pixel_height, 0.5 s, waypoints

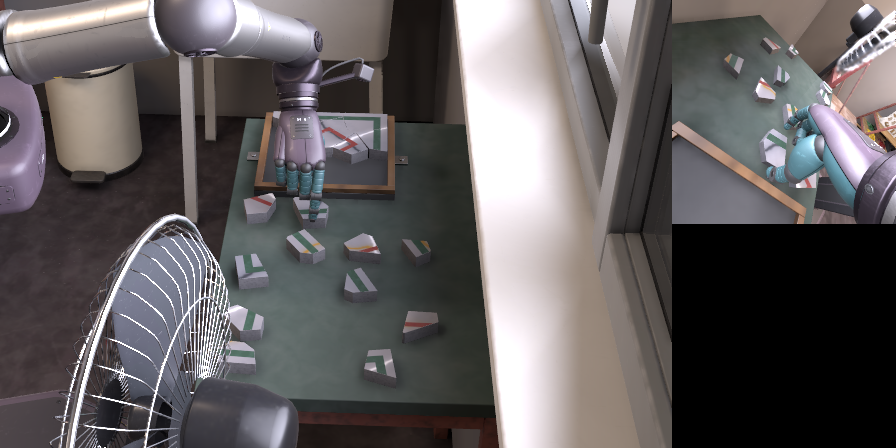R -29 1013 1407, 0 100 -1, 8 -1 -100, 47, tips 15 4 125, 14 89 125, 7 43 74, -10 40 66, -21 39 59. Base. Camera 1052, 1 60 80, 100 -1 0

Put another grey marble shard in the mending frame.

R311204025500500500499t500500500i500500500m500500500r500500500l500500500 B500500500
